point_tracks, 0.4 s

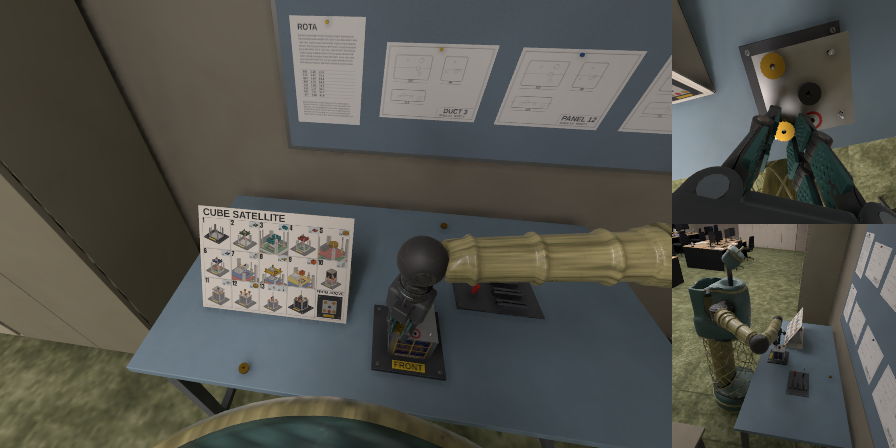R 149 231 646, 0 73 69, 79 42 -45, 19. Base. Camera 749, 0 -73 -68
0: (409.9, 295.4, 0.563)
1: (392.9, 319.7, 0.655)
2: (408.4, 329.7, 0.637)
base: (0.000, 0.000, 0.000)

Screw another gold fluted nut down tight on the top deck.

0: (410.2, 295.1, 0.563)
1: (397.1, 318.6, 0.655)
2: (404.6, 330.4, 0.635)
